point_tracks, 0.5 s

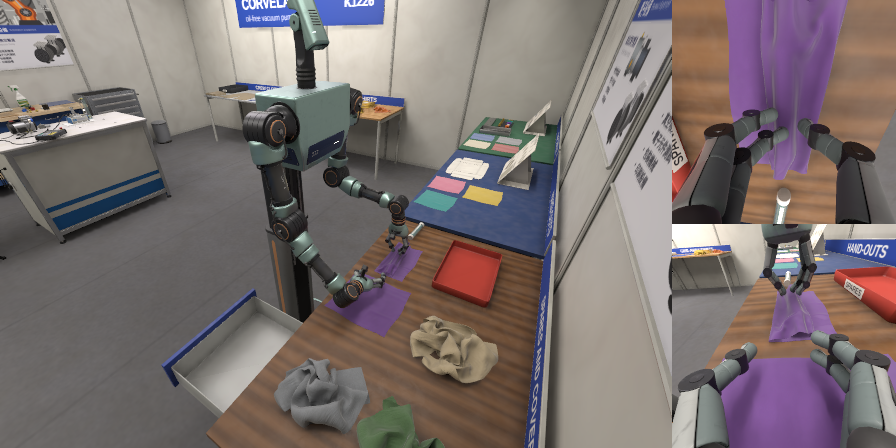R 156 210 1253, 52 -18 83, 84 29 -46, 59, tips 0 -39 146, 12 37 147, -12 38 147. L 287 121 1384, 9 86 51, -84 -21 51, 15, tips 0 24 145, 12 -15 146, -12 -1 146. Base. Camera 1716, -2 -84 -55
0: (359.4, 283.2, 1.153)
1: (364.0, 269.7, 1.271)
2: (381.0, 276.7, 1.235)
3: (0.000, -0.039, 0.146)
4: (0.012, 0.037, 0.147)
5: (-0.012, 0.038, 0.147)
10: (397.4, 227.1, 1.324)
11: (393.6, 248.3, 1.393)
12: (400.7, 250.2, 1.375)
13: (0.000, 0.024, 0.145)
14: (0.012, -0.015, 0.146)
15: (-0.012, -0.001, 0.146)
base: (0.000, 0.000, 0.000)

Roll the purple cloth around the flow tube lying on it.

0: (359.4, 283.3, 1.153)
1: (364.0, 269.7, 1.271)
2: (381.2, 276.7, 1.235)
4: (0.012, 0.038, 0.147)
10: (393.9, 223.4, 1.325)
11: (392.5, 245.5, 1.388)
12: (397.3, 246.6, 1.376)
13: (0.000, 0.015, 0.145)
14: (0.012, -0.006, 0.147)
15: (-0.012, -0.004, 0.146)
